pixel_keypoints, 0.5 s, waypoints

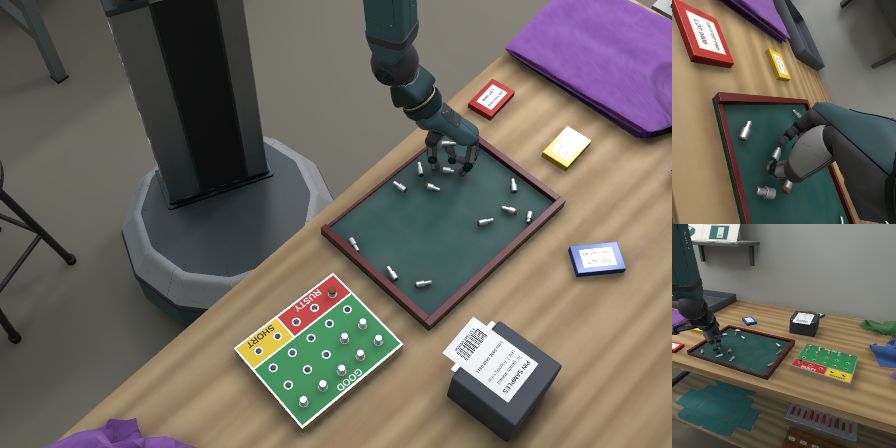R 199 -100 1375, -3 69 72, 97 20 -15, 18, tips 15 24 124, 15 70 126, 6 43 74. Camera 1133, -1 -54 -84

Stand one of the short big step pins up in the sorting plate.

R622334501605413500618416501t500508500i501488499m500500500
